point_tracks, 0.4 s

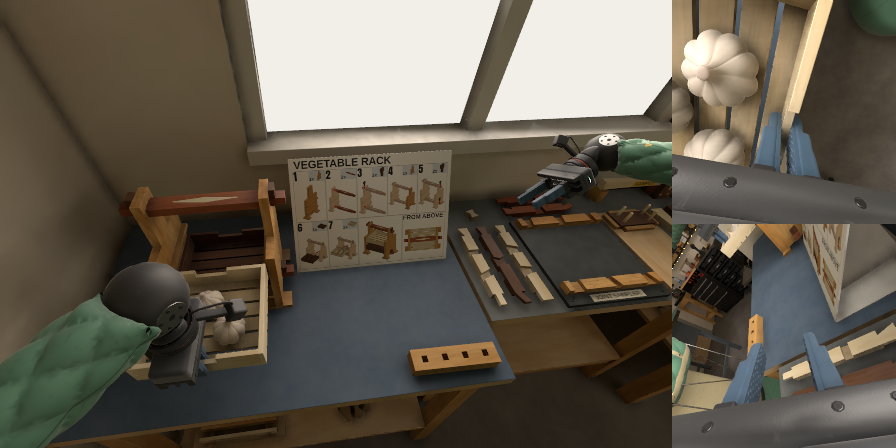R 470 -56 762, -83 55 4, -14 -28 95, 40. L -222 232 517, -2 69 72, 14 72 -68, 7. Camera 711, 2 -69 -72
0: (572.5, 172.3, 0.757)
1: (538.9, 202.6, 0.733)
2: (521.0, 197.5, 0.790)
10: (174.1, 332.3, 0.430)
11: (198.4, 373.0, 0.508)
12: (201.1, 355.8, 0.526)

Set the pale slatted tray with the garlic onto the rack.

0: (572.3, 172.3, 0.758)
1: (538.6, 202.6, 0.734)
2: (520.8, 197.5, 0.791)
10: (178.3, 314.9, 0.448)
11: (201.4, 353.7, 0.530)
12: (203.1, 341.7, 0.543)
